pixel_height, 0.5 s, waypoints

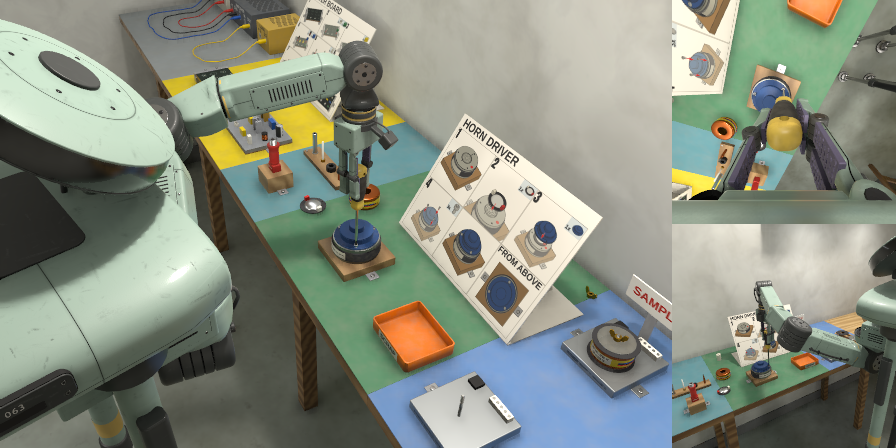R 43 692 1010, 0 100 1, -68 1 -73, 31. Base. Camera 924, 0 62 79, 100 0 0

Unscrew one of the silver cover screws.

R357182232499365500469 B500500500
